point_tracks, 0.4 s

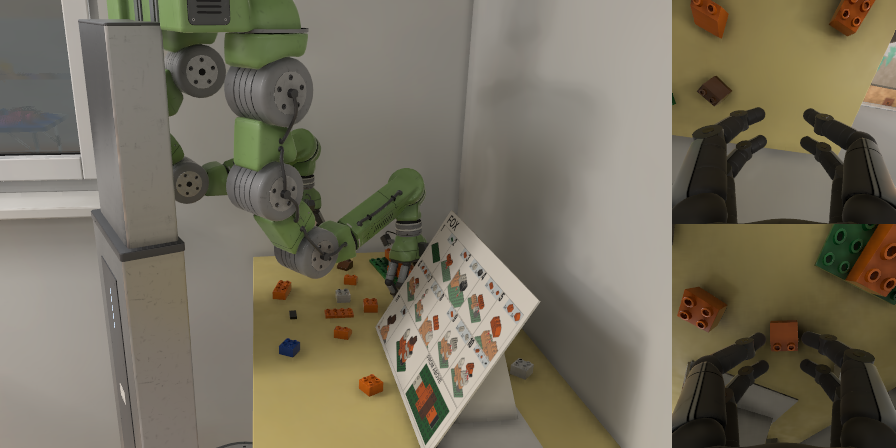R 175 167 1439, 7 97 22, 77 -19 61, 39, tips 19 -27 146, 18 28 146, -18 27 147, -18 -27 147. L -87 46 1636, -2 94 33, -96 8 -26, 42, tips 19 29 147, 18 -29 147, -18 -29 147, -18 28 146. Base. Camera 654, 1 -94 -33
0: (408.6, 245.1, 1.412)
1: (401.9, 298.8, 1.421)
2: (419.8, 292.0, 1.457)
3: (0.019, -0.027, 0.146)
4: (0.018, 0.028, 0.146)
5: (-0.018, 0.027, 0.147)
6: (-0.018, -0.027, 0.147)
10: (301.8, 196.6, 1.596)
11: (290.4, 241.5, 1.628)
12: (313.4, 239.5, 1.644)
13: (0.019, 0.029, 0.147)
14: (0.018, -0.029, 0.147)
15: (-0.018, -0.029, 0.147)
16: (-0.018, 0.028, 0.146)
base: (0.000, 0.000, 0.000)

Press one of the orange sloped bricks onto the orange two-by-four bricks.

0: (408.6, 246.8, 1.413)
1: (406.2, 298.8, 1.430)
2: (415.8, 295.1, 1.450)
3: (0.019, -0.008, 0.141)
4: (0.018, 0.002, 0.138)
5: (-0.018, 0.001, 0.137)
6: (-0.018, -0.001, 0.138)
